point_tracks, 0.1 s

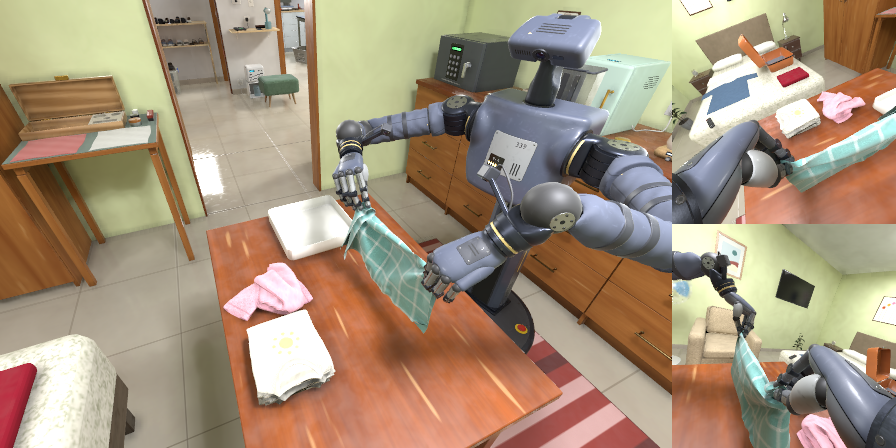R 70 -50 791, 26 96 3, -30 11 -95, 0, tips 15 39 124, 22 51 126, 2 47 126, -13 47 122, -28 48 109. L 178 101 598, -12 57 81, 93 -23 30, 0, tips 13 -42 124, 22 -53 126, 3 -49 125, -12 -47 122, -28 -49 109. Base. Camera 679, 0 -80 -60
0: (351.0, 154.1, 0.788)
1: (364.8, 202.0, 0.801)
2: (363.0, 202.4, 0.782)
3: (0.015, 0.039, 0.124)
4: (0.022, 0.051, 0.126)
5: (0.002, 0.047, 0.126)
6: (-0.013, 0.047, 0.122)
7: (-0.028, 0.048, 0.109)
10: (460.7, 244.1, 0.501)
11: (436.8, 276.4, 0.601)
12: (427.7, 279.5, 0.595)
13: (0.013, -0.042, 0.124)
14: (0.022, -0.053, 0.126)
15: (0.003, -0.049, 0.125)
16: (-0.012, -0.047, 0.122)
17: (-0.028, -0.049, 0.109)
base: (0.000, 0.000, 0.000)

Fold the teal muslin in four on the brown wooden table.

0: (346.8, 155.3, 0.788)
1: (361.2, 203.1, 0.800)
2: (358.6, 203.7, 0.782)
3: (0.020, 0.075, 0.105)
4: (0.018, 0.028, 0.115)
5: (0.005, 0.037, 0.119)
6: (-0.013, 0.046, 0.122)
10: (453.5, 245.9, 0.500)
11: (430.8, 278.7, 0.600)
12: (421.6, 281.7, 0.594)
13: (0.020, -0.079, 0.104)
14: (0.019, -0.029, 0.115)
15: (0.005, -0.040, 0.119)
